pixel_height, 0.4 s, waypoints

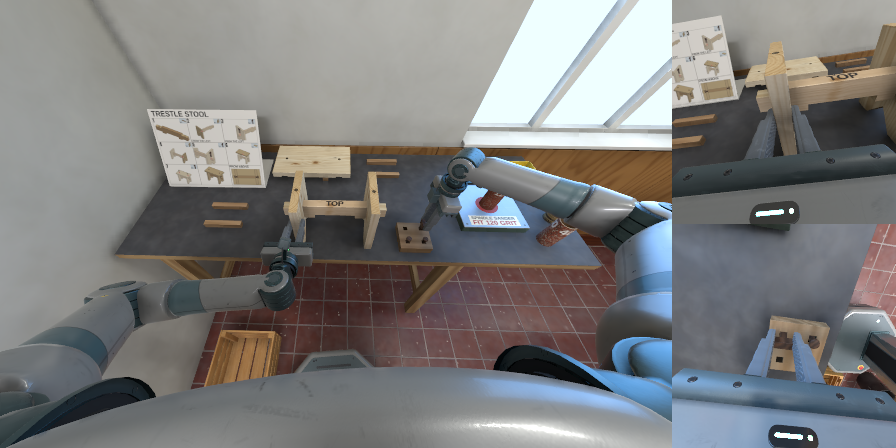R 317 637 463, -7 100 0, -4 0 -100, 29. L -125 578 419, 2 32 95, 100 0 -2, 26. Base. Head -4 54. Camera 702, 0 81 59, 100 0 0

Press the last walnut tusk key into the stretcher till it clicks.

R427219086500500500490 L296223124500500499490 B500500500
